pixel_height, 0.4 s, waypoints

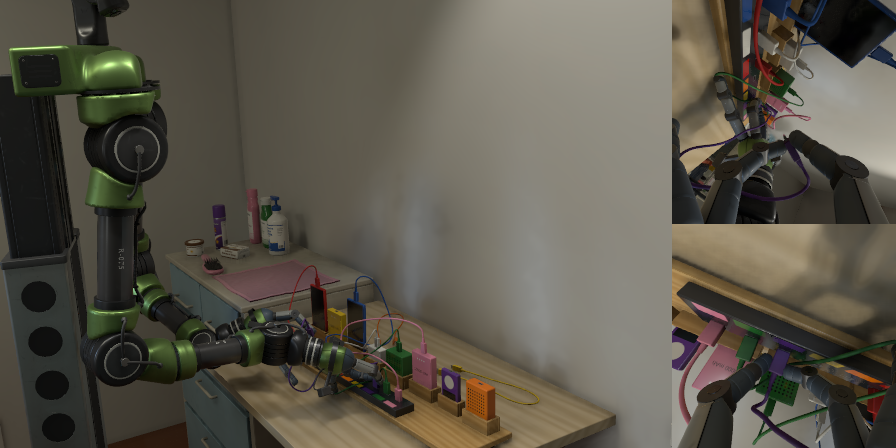R 42 698 1469, 69 64 34, -68 41 61, 58, tips 0 -21 148, 12 105 127, -12 5 142. L -95 618 1545, 96 16 -22, 24 -85 46, 50, tips 0 14 145, 12 -103 128, -12 -3 143. Base. Camera 748, -1 23 97, 100 5 0

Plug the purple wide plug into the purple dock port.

R371384041496505494485t500521490i500492508m500481488 L308336130500500500485t500496499i500500500m500506497 B500500500
